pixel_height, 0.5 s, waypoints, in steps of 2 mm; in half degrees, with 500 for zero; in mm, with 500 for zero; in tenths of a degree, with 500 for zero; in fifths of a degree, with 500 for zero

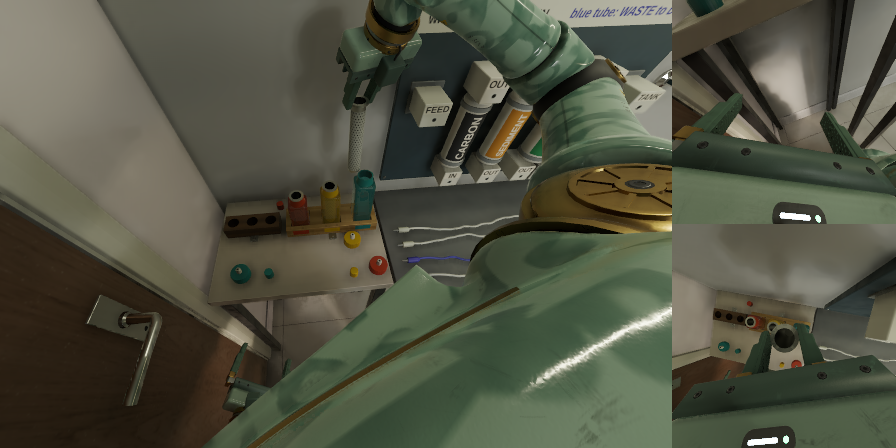R 42 229 452, -21 90 38, 88 0 48, 36. L -178 701 92, 5 39 92, 86 46 -24, 110. Base. Head -39 54. Camera 1427, 0 81 59, 100 0 0

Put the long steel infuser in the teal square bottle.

R374105591500498500491 L265356363 B500500500
